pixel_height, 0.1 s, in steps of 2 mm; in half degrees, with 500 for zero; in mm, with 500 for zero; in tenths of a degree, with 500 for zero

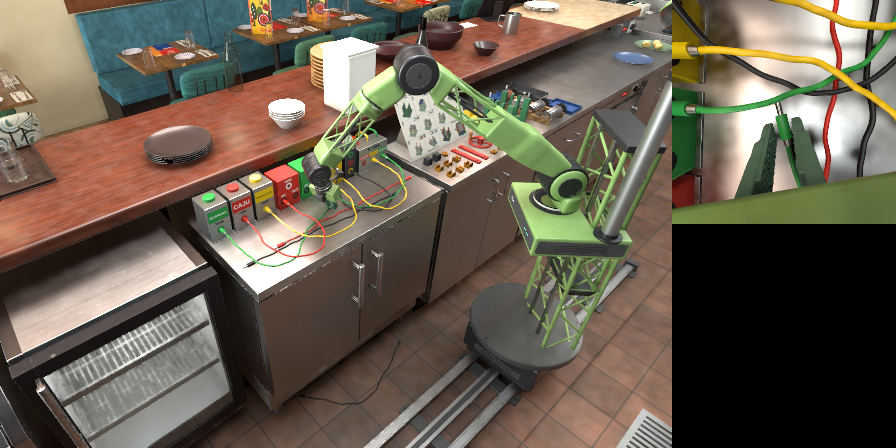R -24 1041 1446, 22 92 33, 84 0 -55, 21. Base. Camera 1913, -1 61 79, 100 1 0

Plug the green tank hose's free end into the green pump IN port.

R331206435500500500479 B500500500
